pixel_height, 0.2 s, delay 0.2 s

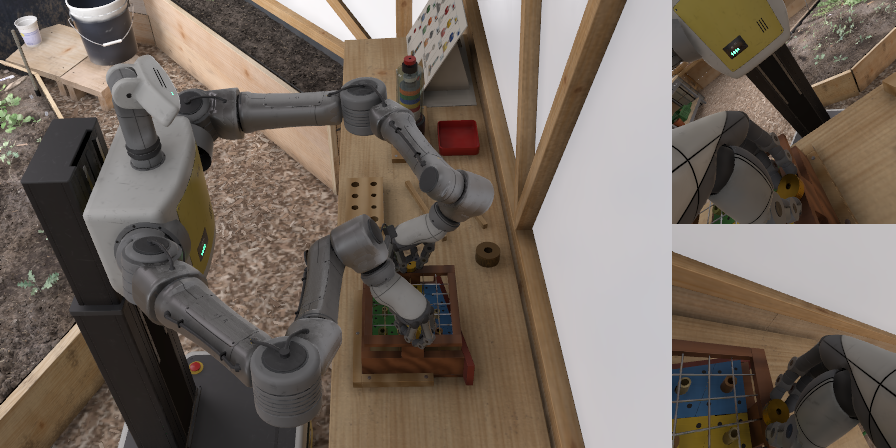R 68 1131 879, 0 100 0, 76 0 -65, 20, tips 15 31 134, 27 69 136, 7 66 135, -12 47 60. L 79 1131 1065, 0 100 0, 100 0 0, 19, tips 16 -33 133, 27 -70 136, 5 -66 134, -11 -47 60. Base. Camera 1268, -5 69 73, 100 7 0

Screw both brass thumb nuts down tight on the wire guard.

R411332137500464500505t500497499i500504499m500505500r500500500 L410261138500455500504t500502500i500496500m500496500r500500500 B500500500
